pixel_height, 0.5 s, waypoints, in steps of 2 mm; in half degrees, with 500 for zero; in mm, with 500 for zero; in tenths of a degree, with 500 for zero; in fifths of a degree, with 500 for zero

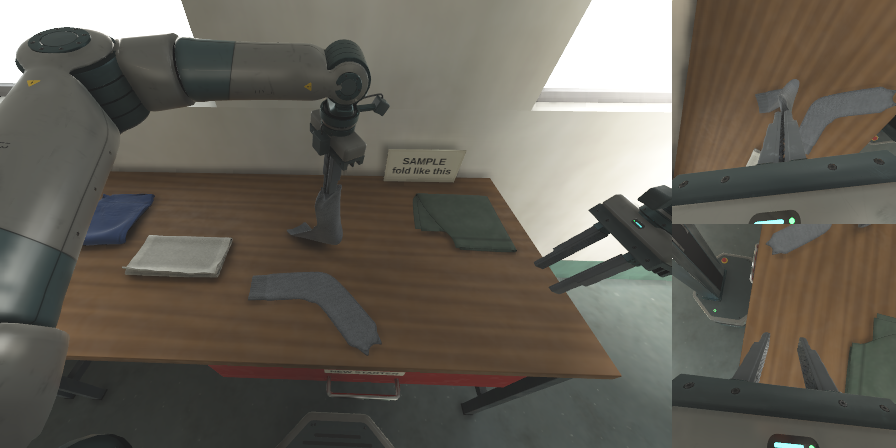R 427 428 269, -42 91 1, 4 0 100, 46. L -15 369 479, -11 98 18, 53 21 -82, 3. Base. Head 2 46. Camera 1448, 0 72 69, 100 0 0

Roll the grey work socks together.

R550274510 L300156579506492505497 B500500500 E501500
